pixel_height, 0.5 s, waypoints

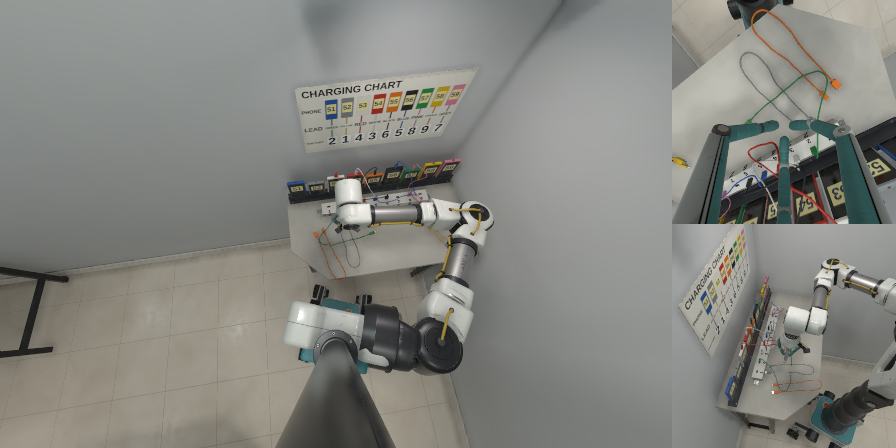R 45 939 365, 4 100 7, -59 -4 80, 19, tips 0 -16 199, 13 8 199, -14 8 199. Base. Camera 1078, 0 93 36, 100 0 0

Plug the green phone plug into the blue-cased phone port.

R368229093508571493500t500500500i500500500m500500500 B500500500
